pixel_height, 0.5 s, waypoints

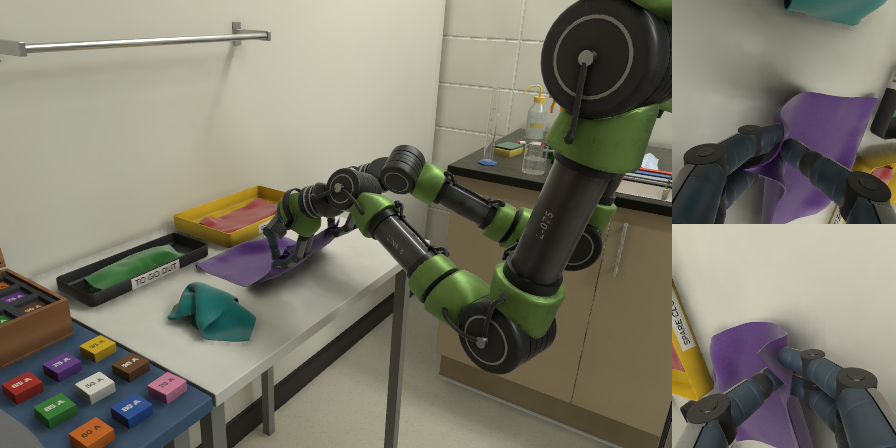R 6 472 1166, -38 89 26, 67 45 -59, 0, tips 0 -4 146, 12 4 146, -12 4 147. L -102 472 1010, -37 89 26, -79 -45 41, 0, tips 0 6 143, 12 -7 146, -12 -7 145. Base. Camera 549, 1 37 93, 100 -2 0

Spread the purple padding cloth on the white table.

R349248038488498480500t500531477i500475486m500475484 L295279038485503482500t500475484i500523488m500521489 B500500500
